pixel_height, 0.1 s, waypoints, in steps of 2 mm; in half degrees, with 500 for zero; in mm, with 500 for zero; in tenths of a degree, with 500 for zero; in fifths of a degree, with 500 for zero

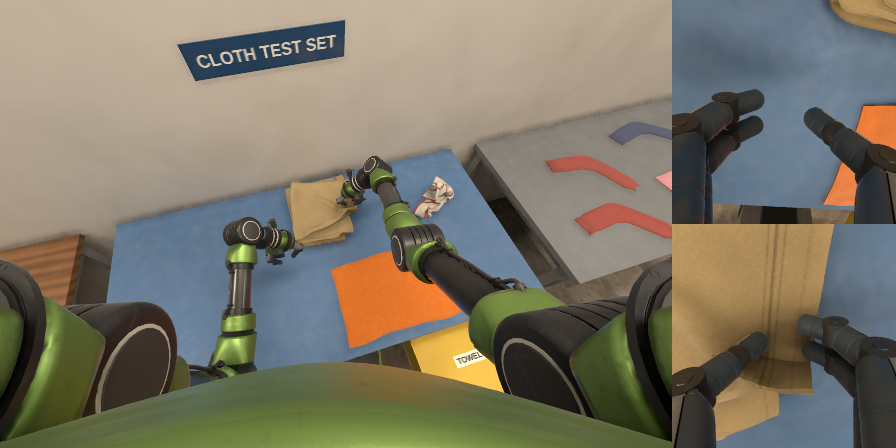R 57 871 562, -5 98 17, 96 0 28, 23, tips 0 -21 145, 12 18 147, -12 21 147. L -166 801 301, 0 100 1, 96 0 28, 31, tips 0 24 146, 12 -23 147, -12 -23 147. Base. Head 0 62. Camera 1744, 0 88 47, 100 0 0

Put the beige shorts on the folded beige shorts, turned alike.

R349197449490500497501t500499500i500503500m500500500 L285256472500500500499t500501500i500499500m500500500 B500500500 E496500
